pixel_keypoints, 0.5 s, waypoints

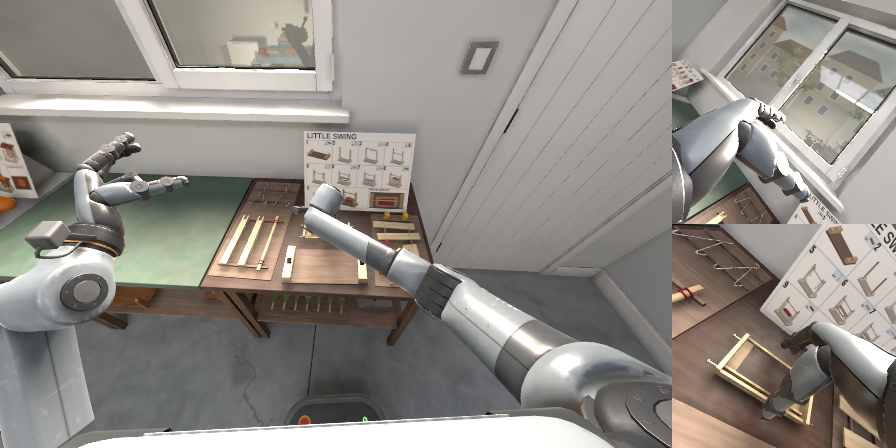R -38 -1 809, -1 71 71, 3 -71 71, 93, tips 17 -8 123, 28 100 125, 6 102 125, -13 40 67. L -309 -103 380, 51 -63 59, 82 57 -11, 96, tips 17 13 122, 29 -106 124, 6 -107 125, -13 -40 67. Base. Camera 1416, 0 -67 -74

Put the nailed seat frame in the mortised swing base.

R490471539489526532492490537t500499500i500502500m500500500r500500500 L233469500t500500500r500500500 B500500500
